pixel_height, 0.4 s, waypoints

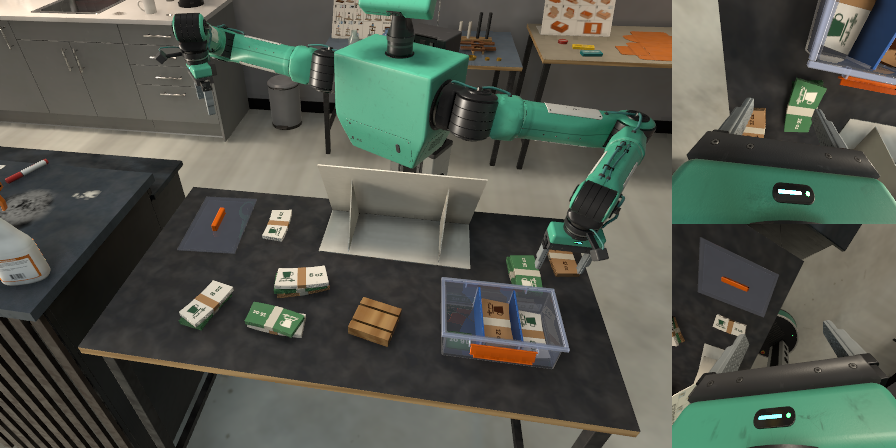R -393 569 1251, -1 100 1, -45 -1 89, 110. L 517 789 779, -2 100 10, -99 -3 16, 86. Base. Camera 893, -2 64 77, 100 2 0

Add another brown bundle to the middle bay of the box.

R205101324 L572257062515498495500 B500500500
